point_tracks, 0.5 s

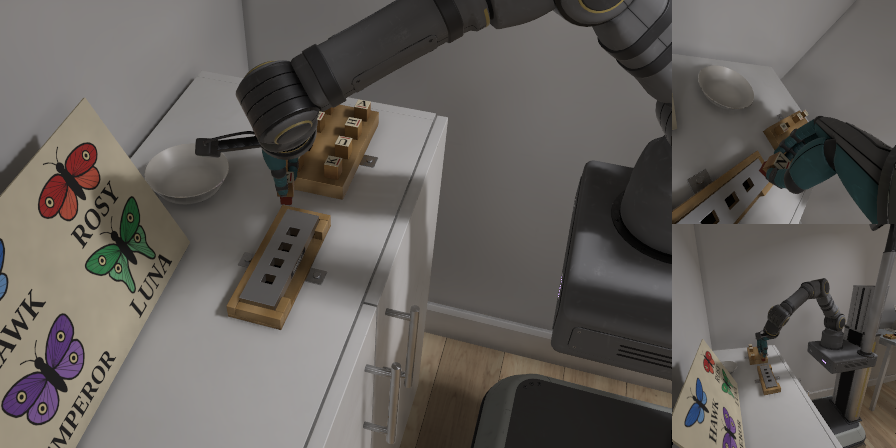R -63 -53 952, 0 72 69, 4 -69 72, 15, tips 13 25 104, 17 52 105, 3 53 105. Base. Camera 728, -1 -72 -70
0: (277.2, 96.4, 0.869)
1: (281.3, 188.6, 0.939)
2: (283.8, 169.6, 0.965)
3: (0.013, 0.025, 0.104)
4: (0.017, 0.052, 0.105)
5: (0.003, 0.053, 0.105)
base: (0.000, 0.000, 0.000)

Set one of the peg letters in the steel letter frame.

0: (272.8, 136.9, 0.863)
1: (276.4, 221.6, 0.940)
2: (282.6, 210.4, 0.954)
3: (0.014, 0.041, 0.099)
4: (0.017, 0.042, 0.102)
5: (0.004, 0.048, 0.103)
